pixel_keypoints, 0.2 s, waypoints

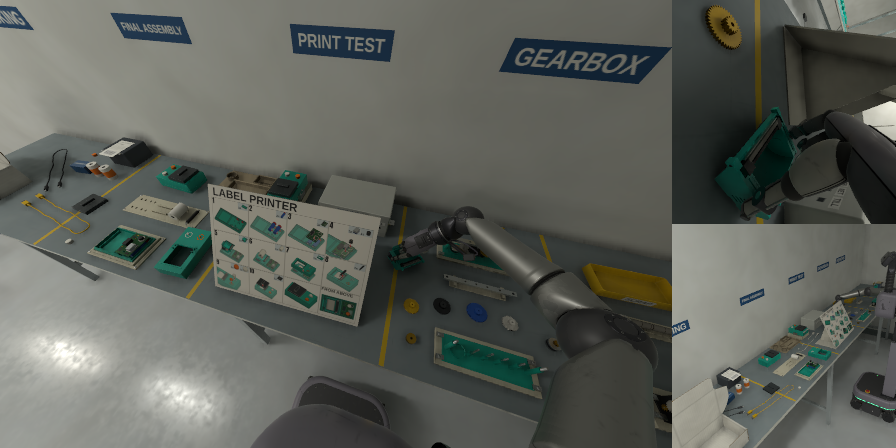R 211 92 680, -12 36 93, -93 28 -23, 53, tips 12 -6 105, 12 82 106, 5 37 54, -8 34 49. Base. Camera 619, 0 -64 -77

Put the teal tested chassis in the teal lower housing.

R588526490576537489560546494t501519503i502481502m500501499r500501498 B500500500
